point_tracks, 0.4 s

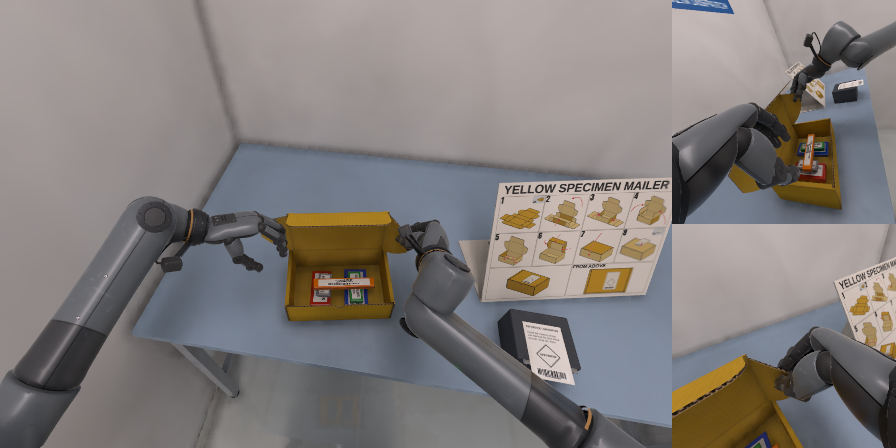R 149 28 702, -46 3 89, 76 -50 42, 0, tips 17 39 123, 24 52 125, 6 54 123, -13 56 120. L -134 66 640, 41 65 64, -80 59 -8, 39, tips 17 -19 124, 26 -74 125, 6 -74 124, -15 -74 121. Base. Head 0 50. Camera 1519, 0 -64 -77
0: (444.7, 235.6, 0.596)
1: (399.7, 238.0, 0.698)
2: (405.9, 233.3, 0.706)
3: (0.017, 0.039, 0.123)
4: (0.024, 0.052, 0.125)
5: (0.006, 0.054, 0.123)
6: (-0.013, 0.056, 0.120)
10: (230.6, 216.4, 0.563)
11: (255.7, 264.9, 0.638)
12: (279.8, 247.4, 0.643)
13: (0.017, -0.019, 0.124)
14: (0.026, -0.074, 0.125)
15: (0.006, -0.074, 0.124)
16: (-0.015, -0.074, 0.121)
base: (0.000, 0.000, 0.000)
head: (0.001, 0.872)

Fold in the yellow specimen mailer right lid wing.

0: (444.8, 235.8, 0.596)
1: (399.6, 238.0, 0.698)
2: (406.0, 233.2, 0.706)
3: (0.019, 0.059, 0.115)
4: (0.023, 0.038, 0.119)
5: (0.006, 0.051, 0.122)
6: (-0.014, 0.054, 0.119)
10: (207.0, 195.1, 0.550)
11: (244.1, 249.2, 0.610)
12: (262.4, 225.3, 0.632)
13: (0.017, -0.019, 0.123)
